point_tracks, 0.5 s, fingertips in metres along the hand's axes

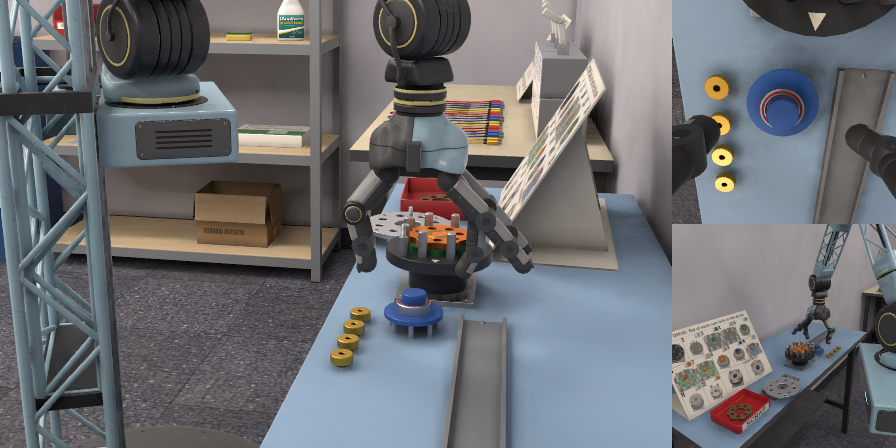R 96 41 1041, 0 96 28, 98 5 -18, 94, tips 0 -60 176, 30 124 157, 0 57 178, -30 124 157. Camera 426, 0 -96 -28
0: (417.5, 158.8, 1.007)
1: (368.1, 254.4, 1.051)
2: (462.9, 259.8, 1.031)
3 thumb: (0.000, -0.060, 0.176)
4 index: (0.030, 0.124, 0.157)
5 middle: (0.000, 0.057, 0.178)
6 ring: (-0.030, 0.124, 0.157)

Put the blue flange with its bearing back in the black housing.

0: (416.1, 168.1, 1.011)
1: (371.3, 263.3, 1.054)
2: (456.7, 268.4, 1.035)
3 thumb: (0.000, -0.053, 0.176)
4 index: (0.030, 0.124, 0.158)
5 middle: (0.000, 0.050, 0.178)
6 ring: (-0.030, 0.124, 0.158)
